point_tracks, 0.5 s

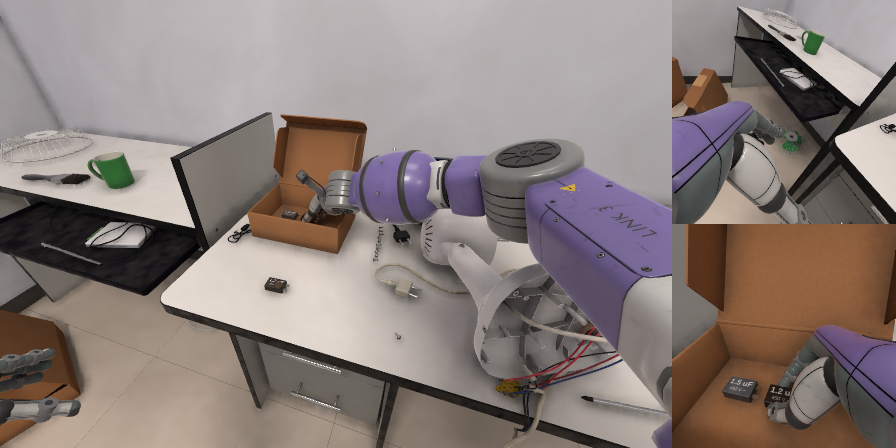R -69 -21 723, -55 54 63, 32 -56 76, 9, tips 16 28 125, 16 62 125, 6 44 72, -10 40 64. L -354 197 350, 50 20 84, 81 23 -54, 96, tips 15 12 123, 21 -106 124, 4 -106 125, -13 -107 122. Camera 418, 0 -82 -58
0: (333.7, 185.9, 0.648)
1: (306.0, 218.2, 0.712)
2: (310.4, 212.0, 0.735)
3: (0.016, 0.028, 0.125)
4: (0.016, 0.062, 0.125)
5: (0.006, 0.044, 0.072)
6: (-0.010, 0.040, 0.064)
10: (-130.6, 417.1, 0.249)
11: (65.5, 407.7, 0.319)
12: (40.4, 358.0, 0.381)
13: (0.015, 0.012, 0.123)
14: (0.021, -0.106, 0.124)
15: (0.004, -0.106, 0.125)
16: (-0.013, -0.107, 0.122)

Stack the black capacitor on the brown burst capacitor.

0: (335.3, 171.7, 0.594)
1: (306.0, 206.8, 0.662)
2: (309.3, 202.5, 0.678)
3: (0.017, 0.040, 0.122)
4: (0.017, 0.052, 0.122)
5: (0.006, 0.044, 0.067)
6: (-0.010, 0.040, 0.059)
10: (-131.2, 417.3, 0.248)
11: (65.1, 407.8, 0.318)
12: (40.1, 358.1, 0.381)
